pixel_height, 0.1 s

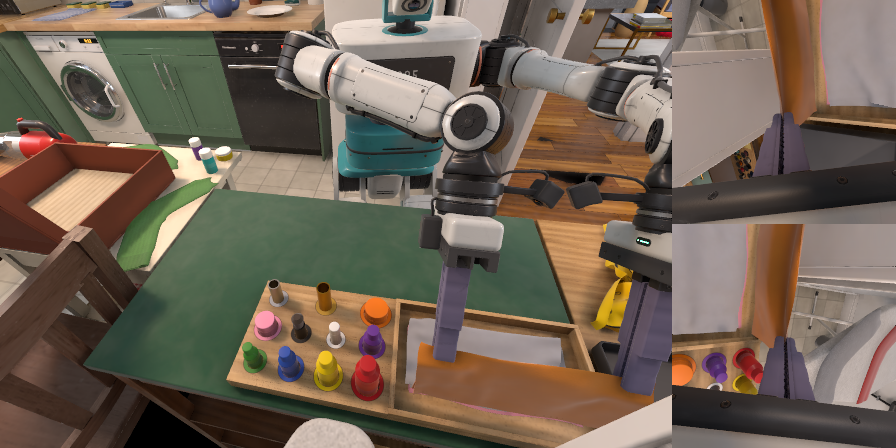R 114 377 163, -11 82 -57, -16 -58 -80, 2. L 312 376 124, -12 82 -57, 16 58 80, 2. Base. Camera 553, -3 70 71, 100 5 0

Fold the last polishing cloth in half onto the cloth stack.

R443347173500499501498 L631377175499499500498 B500500500
